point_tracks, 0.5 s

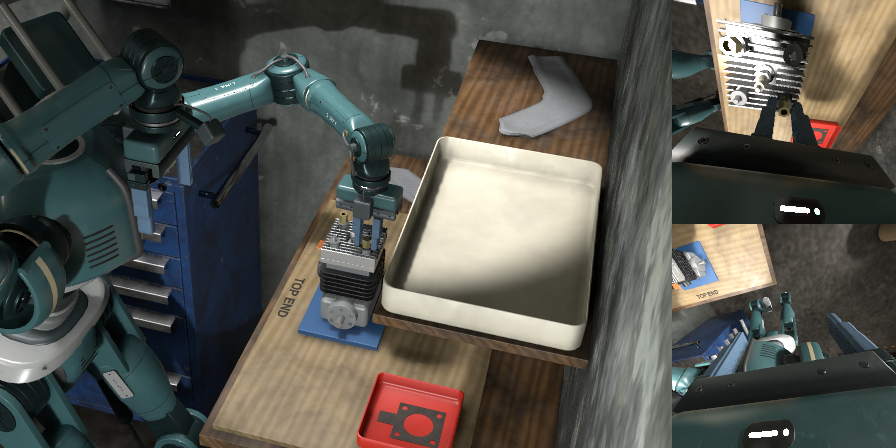R -230 -34 1229, -3 80 60, -29 56 -77, 110. L 57 30 1674, -3 81 59, 94 23 -26, 22. Base. Camera 1240, 3 -80 -60
0: (157.6, 121.2, 1.158)
1: (185.1, 173.1, 1.280)
2: (143.7, 225.4, 1.179)
10: (369.2, 185.0, 1.603)
11: (376.7, 241.7, 1.668)
12: (355.2, 236.5, 1.679)
base: (0.000, 0.000, 0.000)

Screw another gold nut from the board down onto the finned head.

0: (157.6, 121.2, 1.157)
1: (185.2, 173.1, 1.279)
2: (143.7, 225.5, 1.179)
10: (369.3, 184.9, 1.603)
11: (370.3, 241.1, 1.669)
12: (361.6, 236.9, 1.678)
